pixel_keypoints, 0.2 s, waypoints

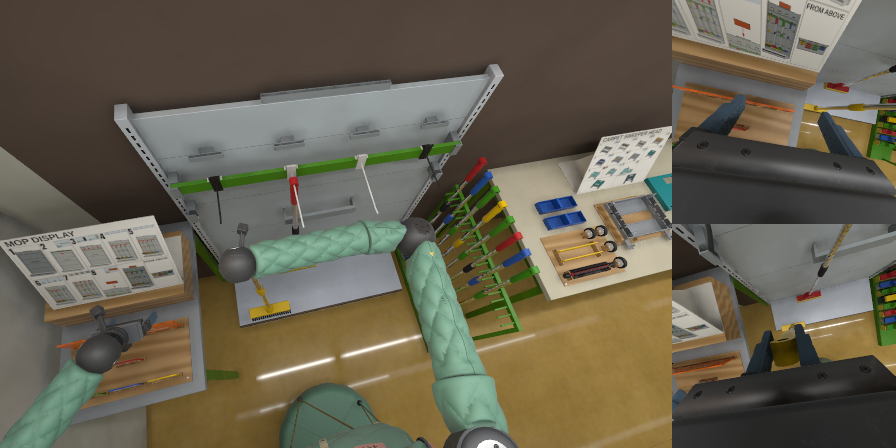R -272 96 1003, -18 0 98, 97 -18 18, 30. L -596 285 985, -20 -10 97, 97 -18 18, 102. Base. Camera 1355, 9 -41 -91

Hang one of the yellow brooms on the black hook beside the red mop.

R392544503391540503404536501 L280669500322634501274650499 B500500500
